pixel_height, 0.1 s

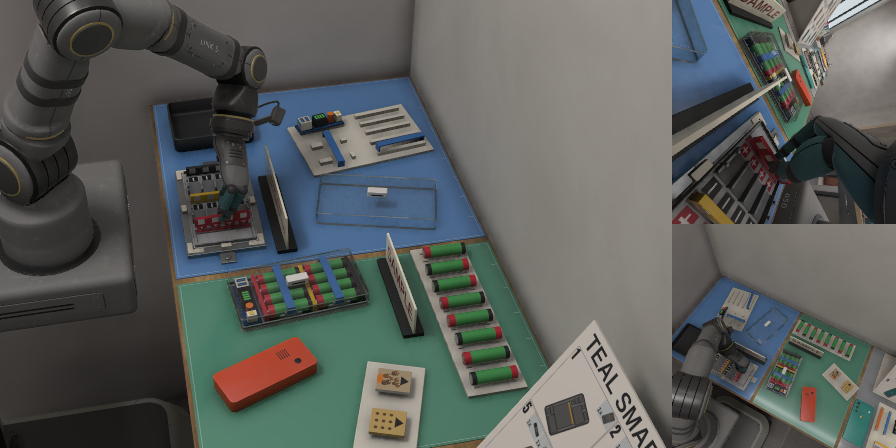R -160 1002 1174, -33 94 -8, 21 -1 -98, 0, tips 13 31 104, 14 45 105, 5 37 54. Base. Camera 1043, 1 66 75, 100 -1 0

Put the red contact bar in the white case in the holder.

R223217032497504500500t501507498i501493498m500500500 B500500500
